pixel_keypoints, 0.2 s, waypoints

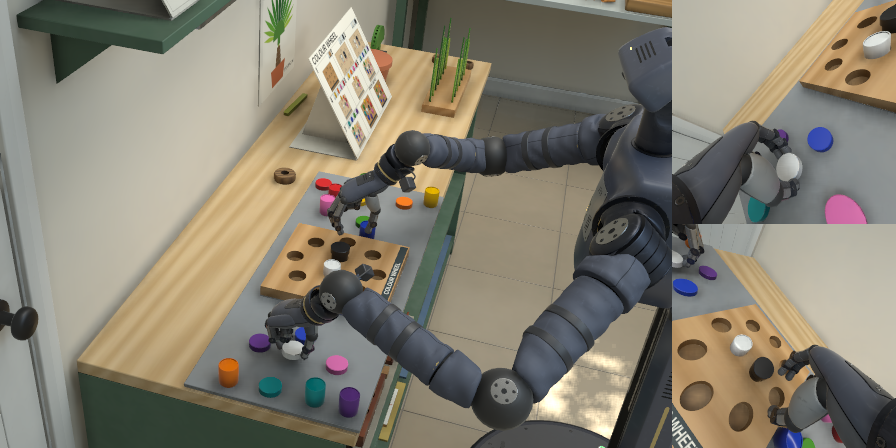R 40 8 1832, -8 82 57, -100 -3 -9, 45, tips 15 16 124, 24 76 125, 7 76 125, -10 41 62, -22 40 57. L -80 228 1576, -7 83 56, 80 38 -46, 35, tips 15 -20 124, 24 -71 126, 7 -71 125, -9 -40 60, -21 -40 55. Base. Camera 1111, 7 -83 -55

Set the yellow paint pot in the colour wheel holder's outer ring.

R536419519545489518518488519t500501500i500500500m500500500r500500501l501499502 L465578512471660514454646510t501484497i499508499m500507498r500499497l500500498 B500500500
